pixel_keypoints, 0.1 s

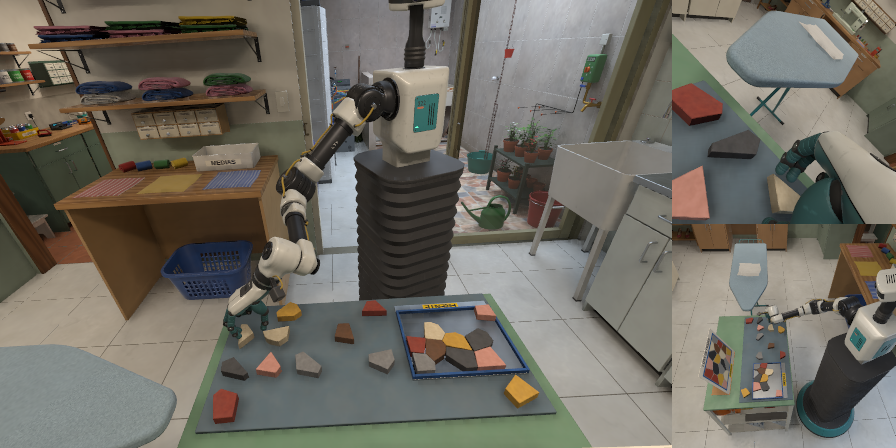R -215 265 776, 6 87 50, -97 17 -18, 45, tips 15 17 124, 24 77 126, 6 77 125, -10 40 66, -21 39 60. Base. Camera 674, -6 -87 -49

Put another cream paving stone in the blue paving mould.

R400602508424649512395662502t500498500i500502500m500502500r500500500l500500500 B500500500
